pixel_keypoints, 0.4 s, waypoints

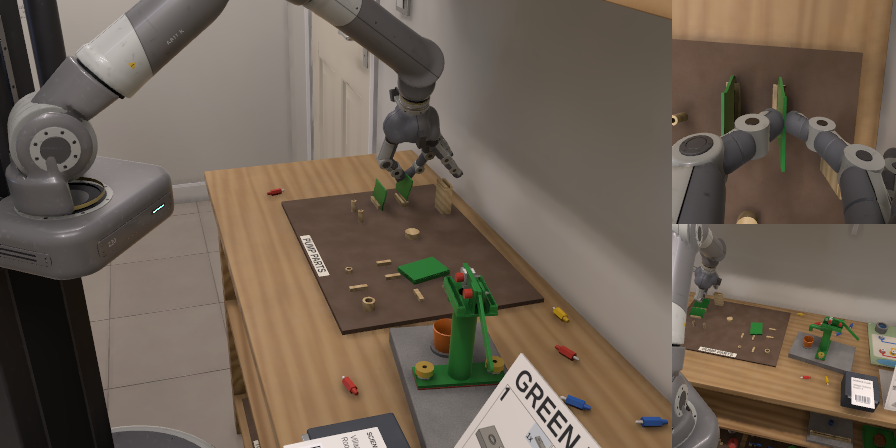R 148 -112 1506, -2 67 74, 96 -19 20, 0, tips 0 -12 175, 30 110 169, 0 9 178, -30 108 170. Camera 675, 0 -89 -46

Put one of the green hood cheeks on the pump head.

R572347484563413486572411486t500508496i500489507m500486494r500499500
